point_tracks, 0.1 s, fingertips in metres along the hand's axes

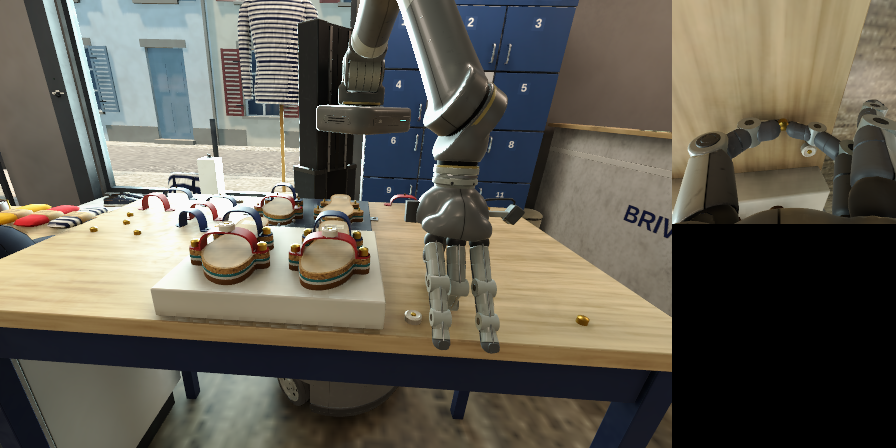R 161 116 477, -3 97 23, -5 22 -97, 7, tips 0 -17 158, 30 108 170, 0 13 160, -30 115 165. Base. Camera 284, 3 -93 -36
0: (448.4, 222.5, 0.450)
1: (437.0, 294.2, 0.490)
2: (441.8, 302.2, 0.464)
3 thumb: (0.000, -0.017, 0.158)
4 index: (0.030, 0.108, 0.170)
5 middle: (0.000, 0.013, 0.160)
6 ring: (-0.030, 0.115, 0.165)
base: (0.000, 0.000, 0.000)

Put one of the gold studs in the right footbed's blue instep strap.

0: (448.5, 222.5, 0.450)
1: (437.6, 295.1, 0.487)
2: (441.2, 301.1, 0.467)
3 thumb: (0.000, -0.010, 0.154)
4 index: (0.030, 0.109, 0.169)
5 middle: (0.000, 0.003, 0.154)
6 ring: (-0.030, 0.107, 0.170)
base: (0.000, 0.000, 0.001)
